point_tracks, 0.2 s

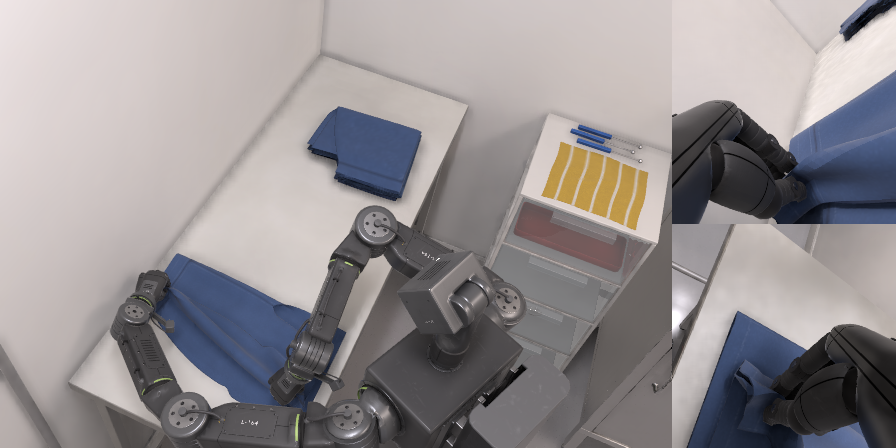R -92 368 1499, 11 24 97, -74 66 -8, 0, tips 12 32 105, 18 45 106, 3 45 106, -11 39 103, -24 40 92. L -415 154 1656, 0 18 98, -17 97 -18, 1, tips 13 -31 104, 18 -45 106, 3 -44 106, -11 -38 102, -23 -40 92. Base. Camera 2268, 9 -63 -77
0: (283.2, 390.2, 1.384)
1: (296.5, 387.2, 1.500)
2: (289.7, 393.5, 1.499)
3: (0.012, 0.032, 0.105)
4: (0.018, 0.045, 0.106)
5: (0.003, 0.045, 0.106)
6: (-0.011, 0.039, 0.103)
7: (-0.024, 0.040, 0.092)
10: (151.1, 281.5, 1.538)
11: (163.2, 290.8, 1.654)
12: (165.1, 282.2, 1.658)
13: (0.013, -0.031, 0.104)
14: (0.018, -0.045, 0.106)
15: (0.003, -0.044, 0.106)
16: (-0.011, -0.038, 0.102)
17: (-0.023, -0.040, 0.092)
base: (0.000, 0.000, 0.000)

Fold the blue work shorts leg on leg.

0: (288.9, 374.8, 1.373)
1: (301.4, 374.1, 1.490)
2: (294.6, 380.3, 1.488)
3: (0.021, 0.079, 0.071)
4: (0.015, 0.017, 0.090)
5: (0.004, 0.031, 0.097)
6: (-0.009, 0.033, 0.099)
10: (153.5, 273.9, 1.533)
11: (164.8, 283.8, 1.648)
12: (166.7, 275.7, 1.652)
13: (0.020, -0.073, 0.074)
14: (0.014, -0.016, 0.089)
15: (0.004, -0.029, 0.097)
